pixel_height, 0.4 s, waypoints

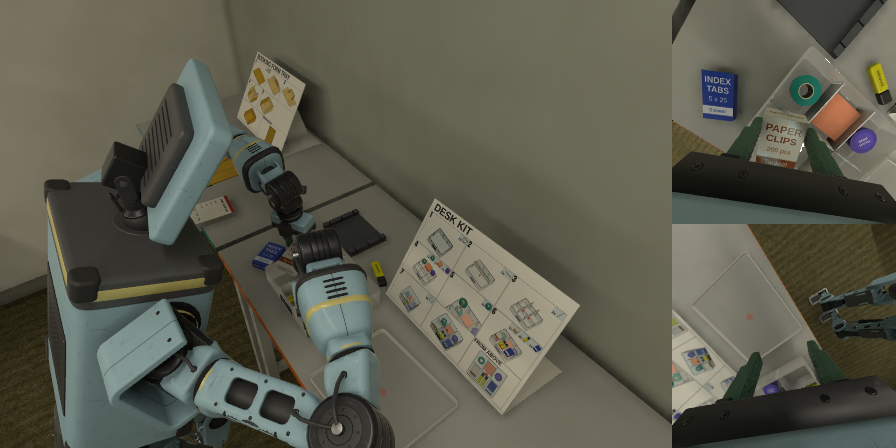R -66 777 604, -1 100 0, -98 -1 -20, 63. L -155 894 973, 7 99 9, 85 -1 -53, 58. Base. Camera 1012, -4 65 76, 100 6 0

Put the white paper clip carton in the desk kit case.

R326326234 L295248116500535501490
